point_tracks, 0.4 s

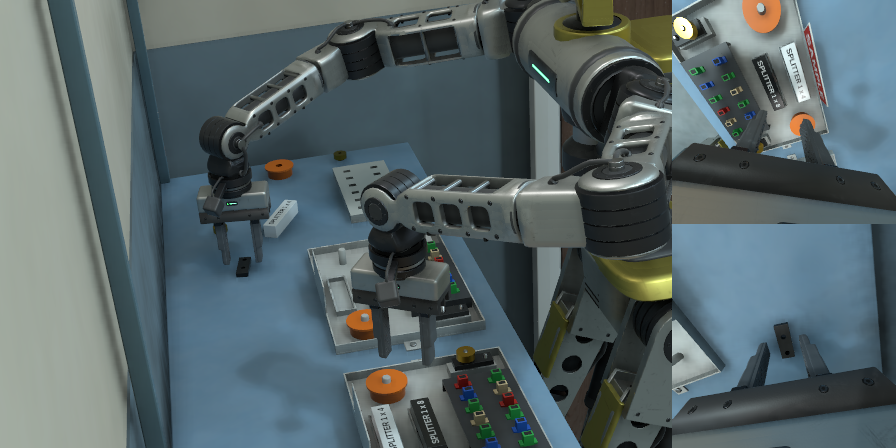R -154 51 1838, 10 88 46, -100 8 6, 42. L 88 157 1396, 10 88 46, -91 -11 41, 47. Base. Camera 897, -10 -88 -46
0: (231.2, 188.2, 1.783)
1: (260.2, 252.3, 1.836)
2: (222.7, 255.2, 1.840)
10: (398.4, 265.4, 1.341)
11: (380.5, 344.6, 1.409)
12: (430.6, 353.1, 1.382)
base: (0.000, 0.000, 0.000)

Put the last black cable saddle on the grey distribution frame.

0: (231.1, 190.5, 1.785)
1: (260.1, 254.5, 1.839)
2: (222.7, 257.3, 1.843)
10: (398.4, 265.4, 1.341)
11: (380.5, 344.6, 1.410)
12: (430.6, 353.1, 1.382)
